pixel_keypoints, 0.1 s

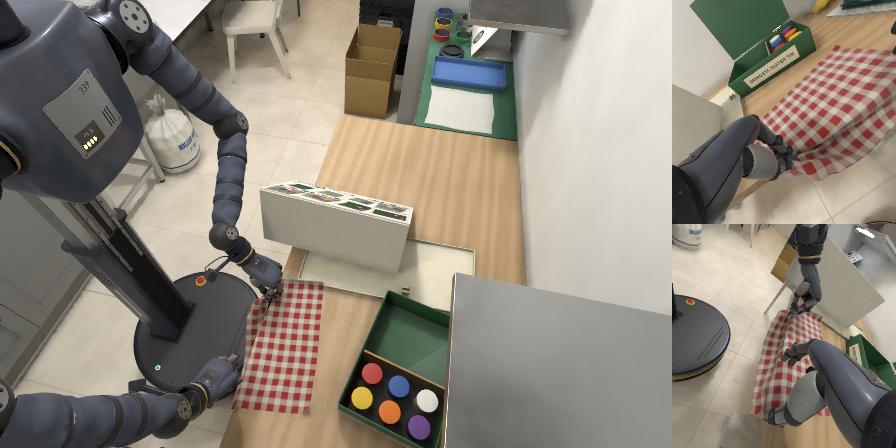R -267 373 894, 0 60 80, 39 -74 55, 75, tips 15 2 124, 24 92 125, 6 92 125, -10 40 66, -22 39 59. L -187 199 1070, 0 68 74, -94 -25 23, 0, tips 12 -39 125, 26 -46 124, 7 -52 126, -10 -43 56, -22 -42 51. Base. Camera 1002, 0 -59 -81

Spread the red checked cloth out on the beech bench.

R372713501375763503396709499t500500500i501500500r500501500l500500500 L422571495424606497433611494t507468485i493512495m498516491r500500500l500500500 B506500516
